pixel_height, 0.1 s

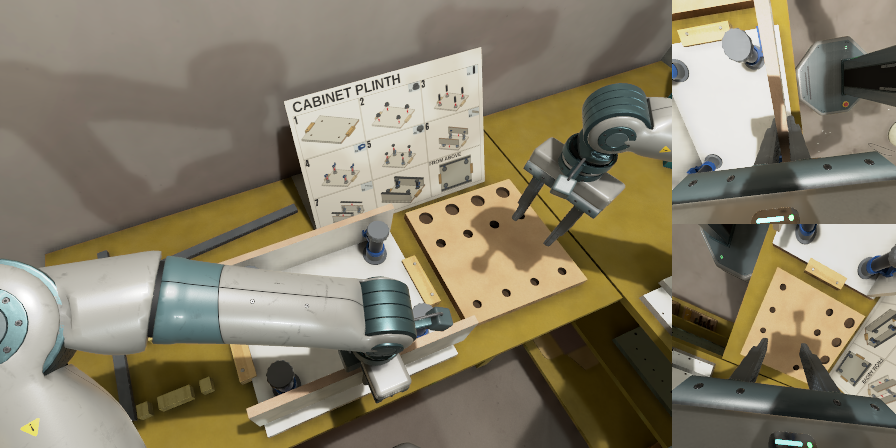R 359 638 403, 0 100 0, -63 0 78, 60. L 42 692 159, 0 100 0, 37 0 -93, 14. Base. Camera 817, -1 84 54, 100 1 0

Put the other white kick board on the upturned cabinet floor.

R535225179 L366372113500500500486 B500500500
